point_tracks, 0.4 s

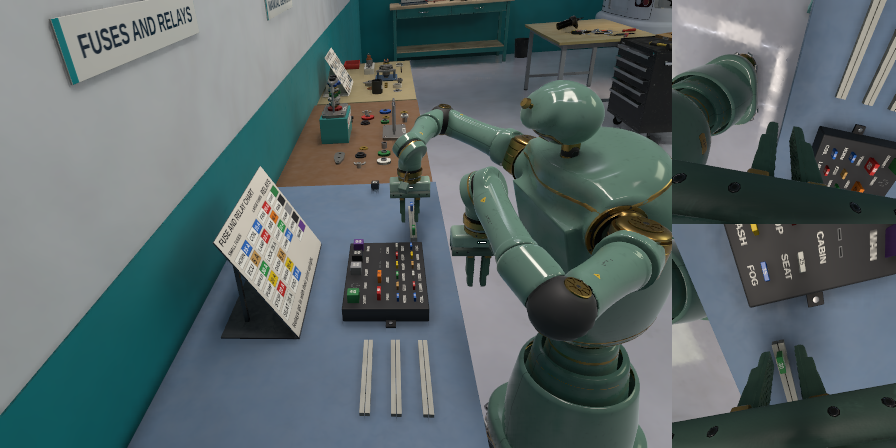R 214 -19 1406, 7 88 47, -99 2 11, 26. L 295 116 1015, 7 87 49, -99 2 12, 15. Base. Camera 765, -8 -87 -48
0: (408.7, 178.4, 1.349)
1: (416.7, 216.2, 1.404)
2: (400.8, 216.6, 1.409)
10: (479.4, 229.1, 0.957)
11: (466.7, 278.5, 1.017)
12: (483.9, 278.4, 1.013)
base: (0.000, 0.000, 0.000)

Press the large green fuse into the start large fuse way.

0: (412.5, 183.1, 1.392)
1: (420.4, 219.4, 1.447)
2: (405.0, 219.8, 1.452)
